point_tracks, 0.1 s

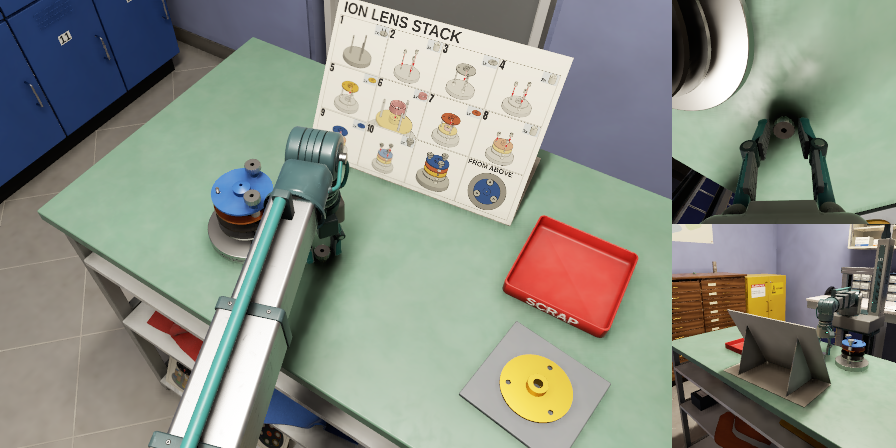R -24 43 1007, 3 62 78, 94 -28 19, 37. Camera 845, -3 -62 -78
0: (317.6, 202.3, 0.913)
1: (305.4, 252.8, 1.002)
2: (336.6, 243.1, 1.013)

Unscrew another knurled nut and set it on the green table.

0: (316.6, 192.1, 0.895)
1: (303.9, 243.5, 0.985)
2: (336.4, 235.6, 0.993)
